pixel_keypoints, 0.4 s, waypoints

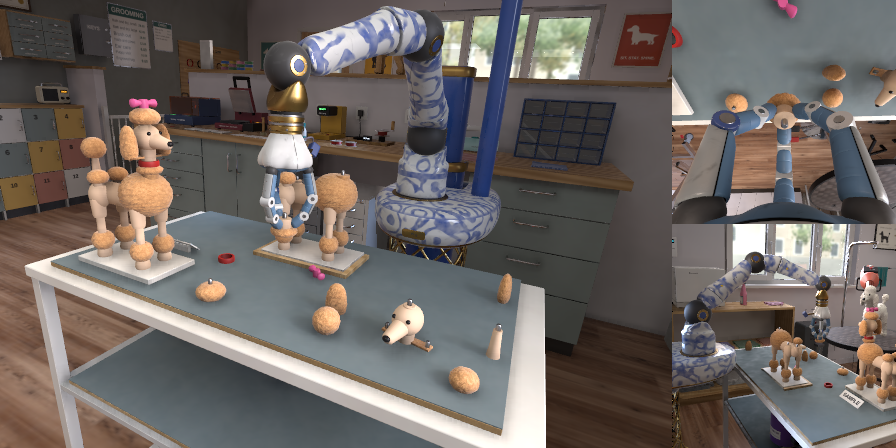R -92 -9 698, -6 96 28, 53 27 -81, 21, tips 0 -18 147, 16 10 147, -15 9 146. Base. Camera 385, 5 -95 -31

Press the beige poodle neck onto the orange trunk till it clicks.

R477333569471429558476433577t500516492i481488489m517490490 B500500500
